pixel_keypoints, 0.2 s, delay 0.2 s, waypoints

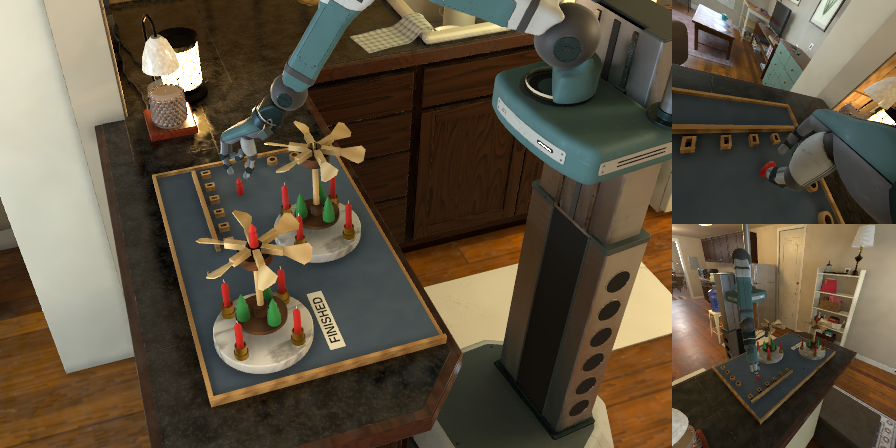R -216 -117 1719, -6 85 52, -91 -26 33, 14, tips 15 26 125, 15 67 126, 6 43 74. Base. Camera 2008, -1 -76 -65

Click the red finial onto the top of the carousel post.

R402351503408427504398422502t500500500i500500500m500500500 B500500500
